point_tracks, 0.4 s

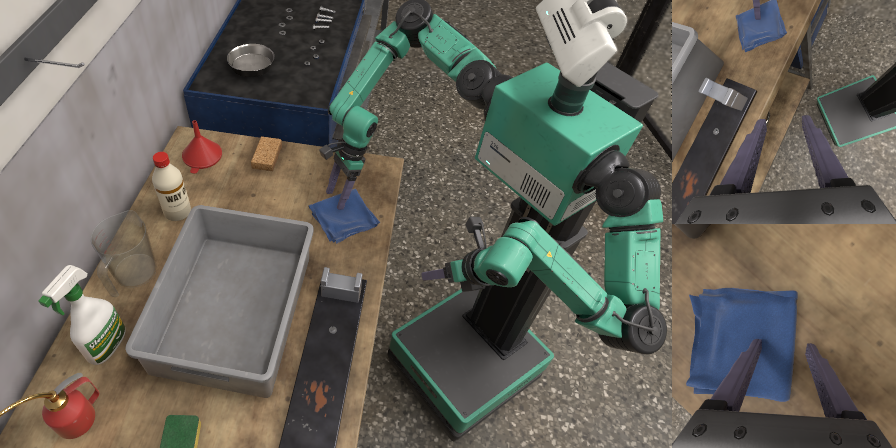R -1 -72 1478, -28 76 59, -43 -65 63, 57. L 216 105 1152, -33 16 93, 93 -13 35, 46. Camera 1116, 2 -63 -77
0: (347.5, 159.3, 1.407)
1: (341.0, 205.1, 1.453)
2: (328.5, 187.4, 1.502)
10: (469.5, 267.8, 1.041)
11: (450.9, 270.4, 1.164)
12: (423.9, 275.4, 1.141)

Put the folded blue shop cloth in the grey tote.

0: (347.2, 158.9, 1.406)
1: (340.7, 204.7, 1.452)
2: (328.2, 187.0, 1.501)
10: (469.8, 267.8, 1.041)
11: (451.1, 270.4, 1.164)
12: (424.1, 275.4, 1.141)
